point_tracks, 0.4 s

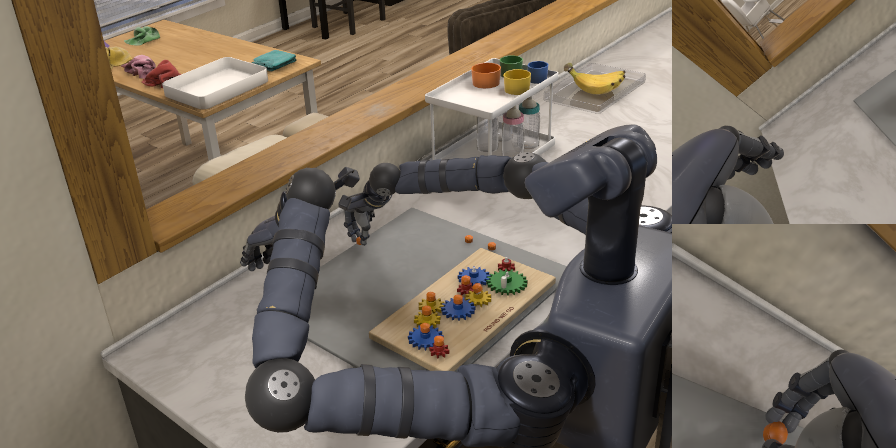R 57 33 1995, 10 85 52, -57 -38 73, 12, tips 15 33 124, 24 59 126, 6 60 125, -9 41 58, -21 40 52. L -83 79 1407, 10 85 52, 72 31 -63, 96, tips 15 12 123, 21 -106 124, 4 -106 125, -13 -107 122, -28 -104 102. Base. Camera 1109, -10 -85 -52
0: (354.5, 193.3, 1.933)
1: (362.6, 239.2, 1.983)
2: (355.0, 234.0, 2.006)
3: (0.015, 0.033, 0.124)
4: (0.024, 0.059, 0.126)
5: (0.006, 0.060, 0.125)
6: (-0.009, 0.041, 0.058)
7: (-0.021, 0.040, 0.052)
10: (276.5, 209.1, 1.344)
11: (309.7, 281.7, 1.370)
12: (263.2, 258.3, 1.443)
13: (0.015, 0.012, 0.123)
14: (0.021, -0.106, 0.124)
15: (0.004, -0.106, 0.125)
16: (-0.013, -0.107, 0.122)
17: (-0.028, -0.104, 0.102)
base: (0.000, 0.000, 0.000)

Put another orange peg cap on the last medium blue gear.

0: (381.7, 190.8, 1.875)
1: (387.7, 237.1, 1.930)
2: (382.6, 233.6, 1.945)
3: (0.016, 0.045, 0.121)
4: (0.023, 0.053, 0.124)
5: (0.006, 0.055, 0.123)
6: (-0.011, 0.043, 0.056)
7: (-0.021, 0.042, 0.051)
10: (277.0, 208.9, 1.343)
11: (310.2, 281.6, 1.370)
12: (263.6, 258.1, 1.442)
